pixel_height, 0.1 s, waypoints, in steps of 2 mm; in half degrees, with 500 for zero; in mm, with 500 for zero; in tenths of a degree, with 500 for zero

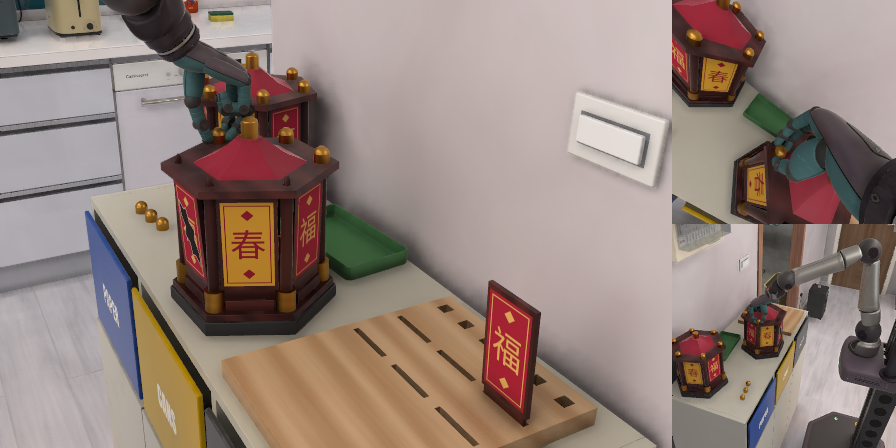R -156 331 1014, 0 100 0, 83 0 56, 13, tips 15 31 124, 24 59 125, 6 59 125, -10 40 65, -22 39 59. Base. Camera 1450, 1 42 91, 100 -2 0

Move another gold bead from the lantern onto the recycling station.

R217130560500500500487t502518494i498492497m500492497r500500496l501501497 B500500500
